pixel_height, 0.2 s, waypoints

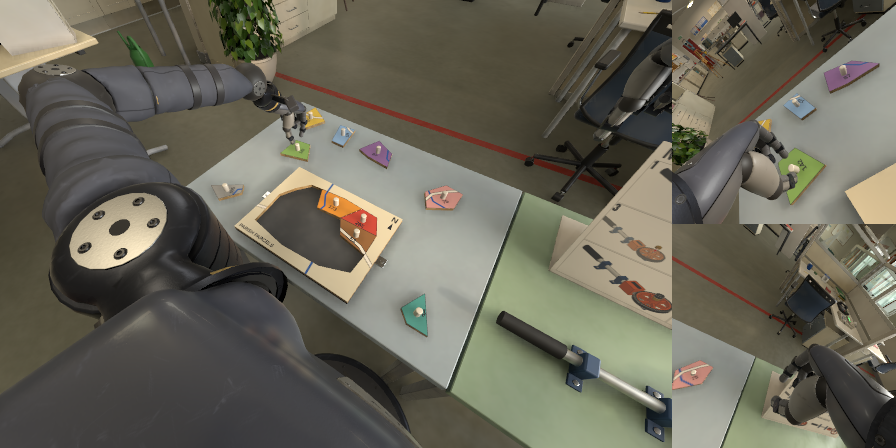R 389 229 332, 0 100 0, 71 0 70, 12, tips 15 28 124, 16 66 126, 6 43 74, -10 40 66, -21 39 60. L -115 492 658, 0 100 -1, -58 -1 -81, 12, tips 15 -27 125, 15 -66 126, 6 -44 74, -10 -40 66, -22 -39 60. Base. Head 45 55. Camera 561, 0 82 57, 100 0 0

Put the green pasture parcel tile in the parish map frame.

R608124331500500500501t500499500i500500500m501500500r500500500l501500500 L295134064501509500501t500500500i500500500m501500499r500500500l500500500
